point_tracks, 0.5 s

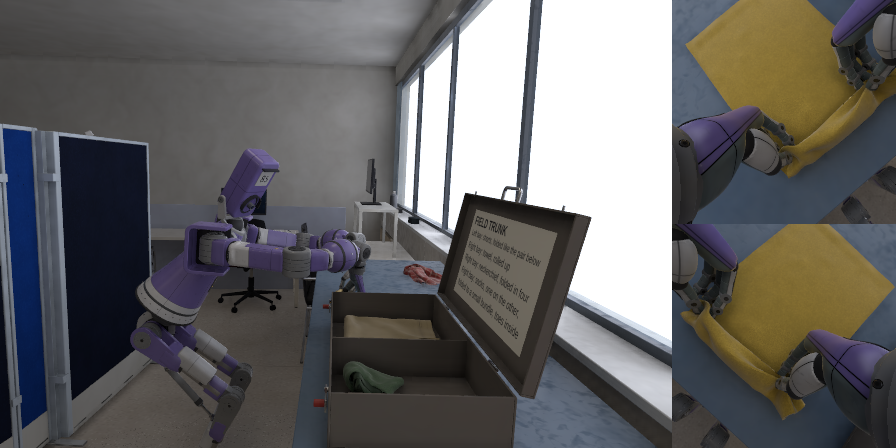R 24 304 1702, -69 72 8, 71 65 28, 0, tips 17 44 123, 20 60 126, 3 55 125, -13 51 122. L 21 283 1873, -69 72 8, -72 -69 7, 0, tips 17 -46 122, 31 -56 125, 4 -56 125, -12 -51 122. Base. Camera 543, 3 -99 -12
0: (362.9, 279.9, 1.693)
1: (339.4, 300.6, 1.699)
2: (343.1, 303.7, 1.705)
3: (0.017, 0.044, 0.123)
4: (0.020, 0.060, 0.126)
5: (0.003, 0.055, 0.125)
6: (-0.013, 0.051, 0.122)
10: (359.6, 269.8, 1.864)
11: (338.2, 288.3, 1.874)
12: (341.6, 291.6, 1.872)
13: (0.017, -0.046, 0.122)
14: (0.031, -0.056, 0.125)
15: (0.004, -0.056, 0.125)
16: (-0.012, -0.051, 0.122)
base: (0.000, 0.000, 0.000)

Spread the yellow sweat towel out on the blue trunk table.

0: (361.0, 276.9, 1.691)
1: (340.6, 300.7, 1.699)
2: (346.9, 304.3, 1.707)
3: (0.015, 0.032, 0.124)
4: (0.021, 0.060, 0.125)
5: (0.004, 0.061, 0.125)
6: (-0.013, 0.061, 0.122)
10: (357.8, 266.9, 1.861)
11: (339.0, 288.1, 1.874)
12: (344.9, 292.2, 1.871)
13: (0.015, -0.032, 0.124)
14: (0.021, -0.060, 0.125)
15: (0.004, -0.061, 0.125)
16: (-0.012, -0.061, 0.122)
